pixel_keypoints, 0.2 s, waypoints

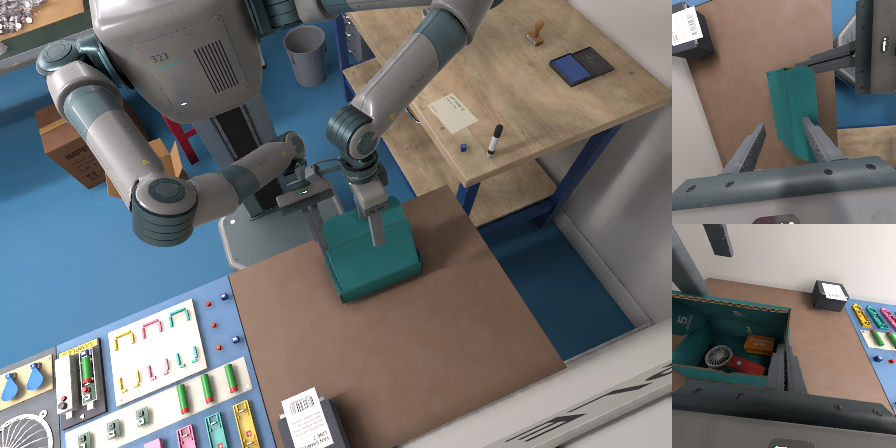R -22 65 982, 36 92 13, -93 37 -6, 2. L 75 5 870, 18 60 78, -33 -71 62, 69. Base. Camera 999, -12 -46 -88

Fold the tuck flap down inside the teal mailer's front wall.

R472471497496536499485542498 L531471545526491545543541555 B500501500
